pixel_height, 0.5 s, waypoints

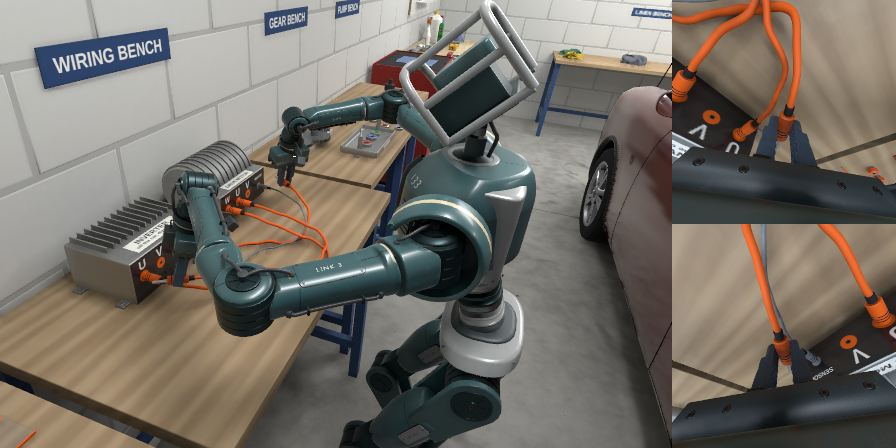R -121 589 1254, -16 97 21, -80 0 -60, 17. L -292 589 758, -26 96 -8, 28 -1 -96, 17. Base. Camera 685, 3 50 86, 100 -6 0

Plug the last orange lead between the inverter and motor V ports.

R270190090500442500483 L190258090501565499483 B500500500
